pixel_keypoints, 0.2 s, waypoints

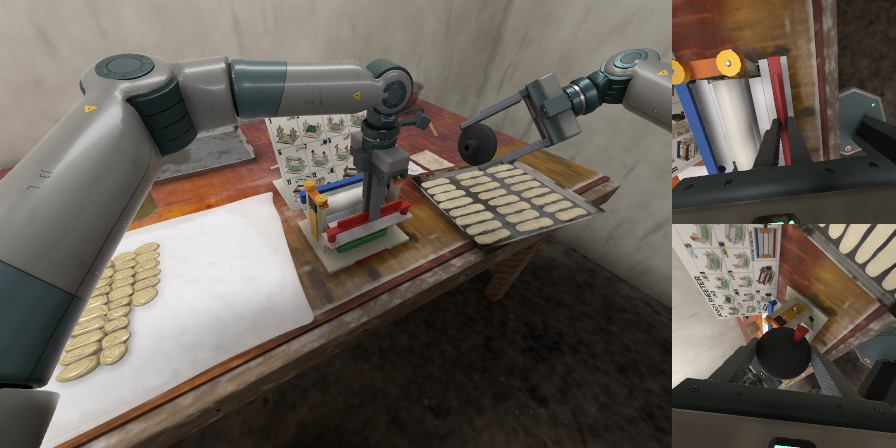R 306 -172 584, -84 37 40, 37 93 -6, 89. L 79 -26 597, 0 74 67, 47 59 -66, 14. Base. Head 0 42. Camera 515, 0 -74 -67

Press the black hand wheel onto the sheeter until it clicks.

R662328576599340572615396573 L540397476539478479531465480 B500500500 E499500
